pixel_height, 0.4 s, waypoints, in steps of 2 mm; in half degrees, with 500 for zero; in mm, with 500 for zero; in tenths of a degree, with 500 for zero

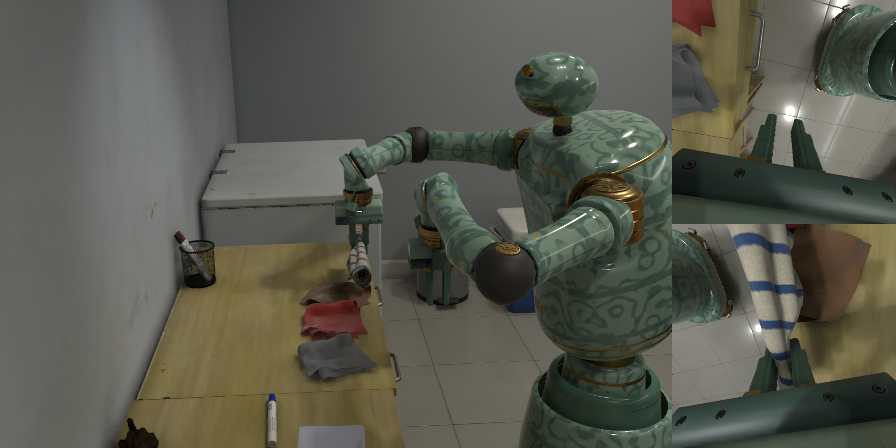R 39 634 1637, 1 100 2, -100 1 -2, 16. L 183 611 1307, 1 100 0, 100 -1 3, 20. Base. Camera 1482, -1 33 94, 100 3 0

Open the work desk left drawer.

R359249425500500500495 L436301432503502505500 B500500500
